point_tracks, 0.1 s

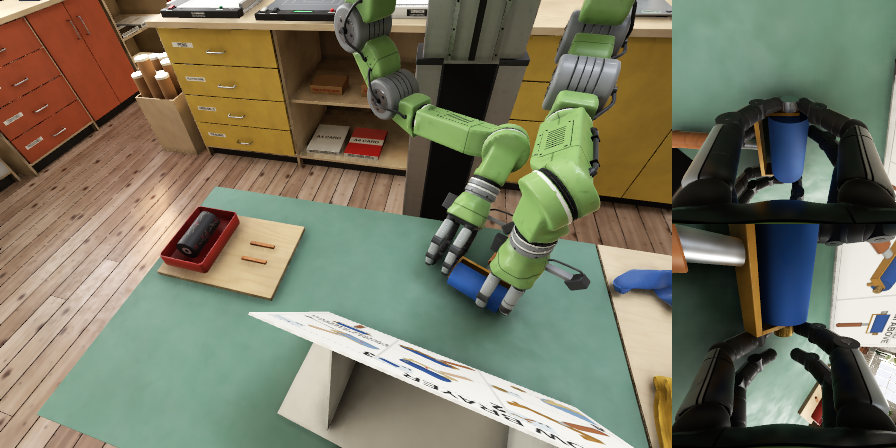R 213 79 688, -43 88 18, -49 -6 -87, 18, tips 18 -17 147, 18 17 147, -18 15 147, -18 -17 147. L 306 131 623, 8 68 73, -70 56 -44, 15, tips 19 21 146, 18 -9 146, -18 -40 146, -18 36 146. Base. Camera 603, -8 -68 -73
0: (469.7, 209.3, 0.666)
1: (441.8, 261.5, 0.704)
2: (437.6, 262.2, 0.671)
3: (0.018, -0.017, 0.147)
4: (0.018, 0.017, 0.147)
5: (-0.018, 0.015, 0.147)
6: (-0.018, -0.017, 0.147)
10: (522.4, 254.7, 0.535)
11: (496.4, 300.7, 0.615)
12: (505.6, 288.3, 0.631)
13: (0.019, 0.021, 0.146)
14: (0.018, -0.009, 0.146)
15: (-0.018, -0.040, 0.146)
16: (-0.018, 0.036, 0.146)
base: (0.000, 0.000, 0.000)

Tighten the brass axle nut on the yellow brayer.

0: (469.7, 209.4, 0.665)
1: (441.0, 261.7, 0.698)
2: (438.5, 262.2, 0.678)
3: (0.018, -0.009, 0.144)
4: (0.018, 0.007, 0.143)
5: (-0.018, 0.006, 0.143)
6: (-0.018, -0.008, 0.143)
10: (522.2, 254.9, 0.536)
11: (498.2, 298.1, 0.619)
12: (503.5, 290.9, 0.628)
13: (0.019, 0.009, 0.142)
14: (0.018, 0.009, 0.138)
15: (-0.018, -0.021, 0.143)
16: (-0.018, 0.015, 0.142)
